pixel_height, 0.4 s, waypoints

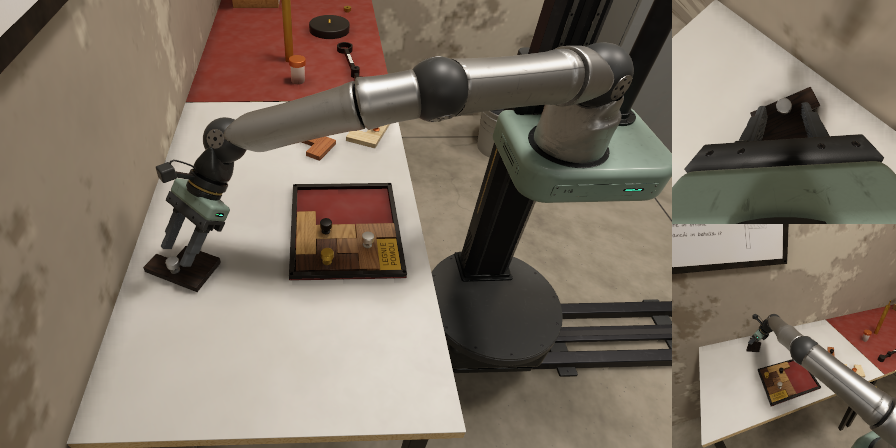R -282 664 582, -44 77 -47, -73 0 68, 50. Camera 719, 1 71 70, 100 -1 0

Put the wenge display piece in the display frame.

R172262035
